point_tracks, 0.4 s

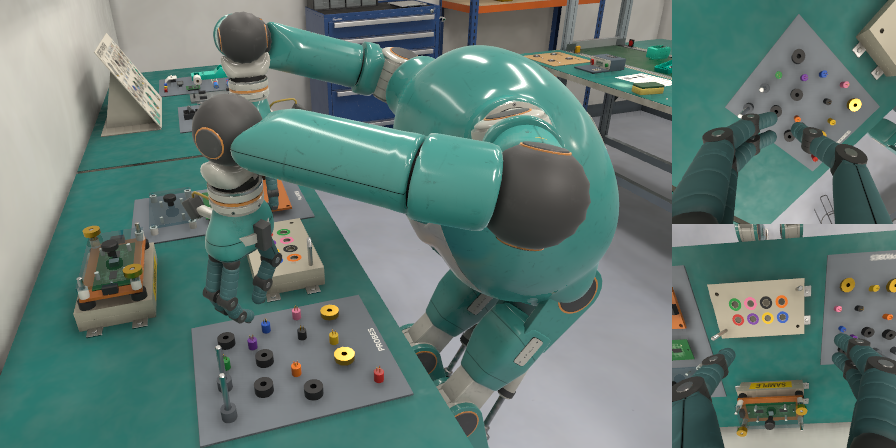R -125 -64 911, 4 88 46, 26 44 -86, 110, tips 0 -64 146, 12 63 147, -12 63 147. L -109 97 692, 0 82 58, 58 -47 67, 15, tips 0 17 146, 12 -15 146, -12 -15 146. Base. Camera 1347, -5 -88 -46
0: (251.0, 113.5, 0.855)
1: (254.0, 170.4, 0.967)
2: (265.3, 200.1, 0.855)
3: (0.000, -0.064, 0.146)
4: (0.012, 0.063, 0.147)
5: (-0.012, 0.063, 0.147)
10: (238.8, 221.6, 0.623)
11: (257.6, 292.1, 0.704)
12: (238.6, 307.7, 0.680)
13: (0.000, 0.017, 0.146)
14: (0.012, -0.015, 0.146)
15: (-0.012, -0.015, 0.146)
base: (0.000, 0.000, 0.000)

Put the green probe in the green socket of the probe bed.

0: (251.1, 113.6, 0.856)
1: (254.1, 170.5, 0.967)
2: (265.4, 200.2, 0.855)
10: (210.5, 207.9, 0.663)
11: (231.4, 285.1, 0.730)
12: (207.4, 294.8, 0.710)
13: (0.000, 0.016, 0.145)
14: (0.012, -0.016, 0.147)
15: (-0.012, -0.016, 0.147)
